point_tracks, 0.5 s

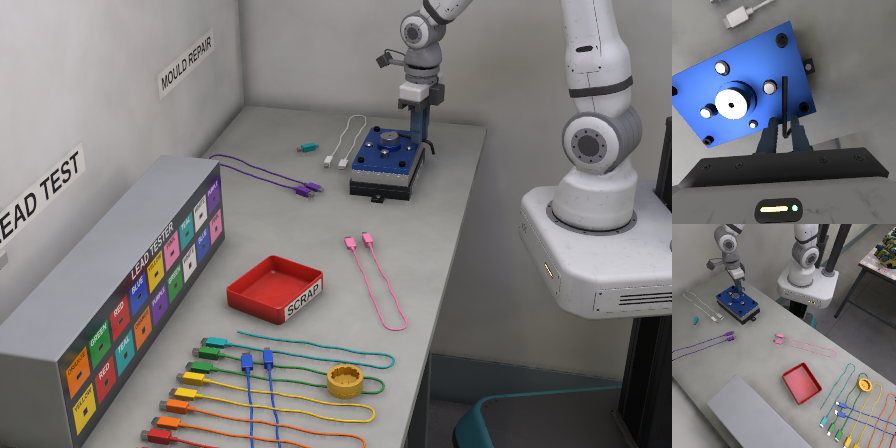R 170 -180 1965, 1 88 48, 50 -42 76, 18. Camera 881, -1 -87 -49
0: (420.4, 78.4, 1.907)
1: (414.4, 137.7, 1.951)
2: (422.4, 131.2, 1.979)

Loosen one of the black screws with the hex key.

0: (431.4, 79.1, 1.901)
1: (425.1, 138.6, 1.944)
2: (433.0, 132.0, 1.973)
